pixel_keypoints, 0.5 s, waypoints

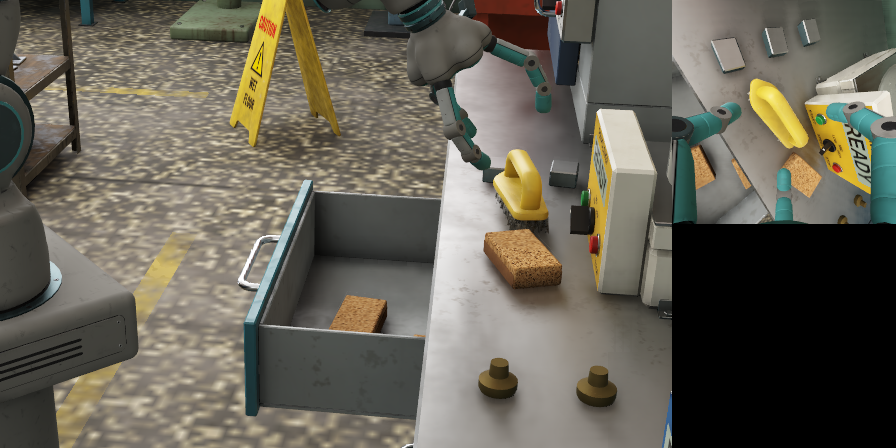R 218 -130 1524, 54 76 36, 45 10 -89, 120, tips 0 -70 179, 60 35 179, -60 35 179. Camera 1444, 1 -91 -41

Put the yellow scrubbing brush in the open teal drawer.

R626288508647389499694394519t500518500i485491500m515491500
